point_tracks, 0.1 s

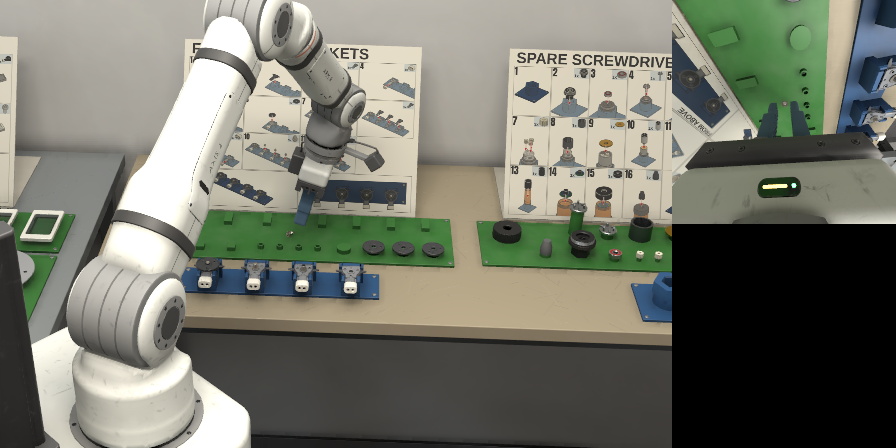R -55 -18 1894, -27 80 54, -16 52 -84, 18. Base. Camera 1024, 2 -85 -52
0: (320.9, 153.7, 1.829)
1: (304.3, 207.0, 1.910)
2: (300.1, 218.4, 1.878)
base: (0.000, 0.000, 0.000)

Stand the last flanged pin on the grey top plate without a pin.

0: (320.0, 156.1, 1.832)
1: (303.5, 209.1, 1.912)
2: (299.3, 220.6, 1.881)
